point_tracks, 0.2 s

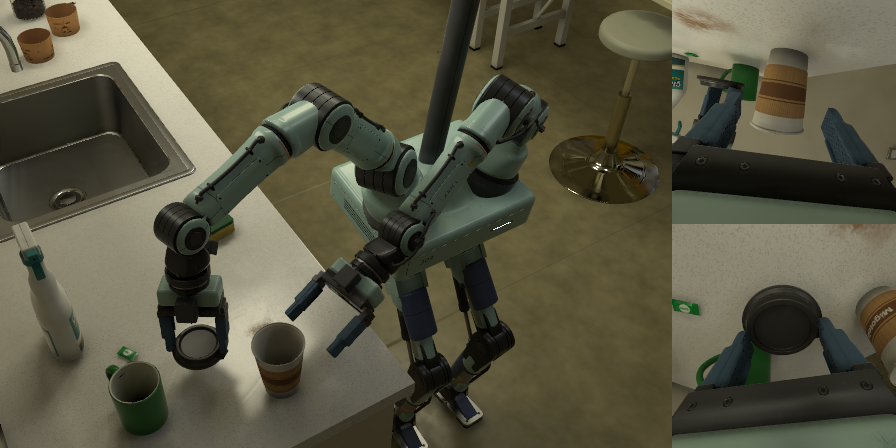R -228 193 1266, 0 83 55, 100 2 -3, 77. L -37 176 1275, -68 71 -19, 68 50 -53, 94. Camera 1088, -1 -72 -69
0: (188.5, 282.9, 1.199)
1: (167.0, 339.8, 1.267)
2: (225.4, 341.3, 1.264)
10: (361.4, 276.4, 1.297)
11: (336.2, 349.3, 1.244)
12: (290.7, 309.7, 1.305)

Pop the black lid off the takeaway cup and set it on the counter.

0: (192.8, 302.1, 1.232)
1: (173.1, 356.5, 1.300)
2: (226.7, 358.1, 1.297)
10: (361.5, 276.2, 1.298)
11: (336.4, 349.1, 1.246)
12: (290.9, 309.5, 1.306)
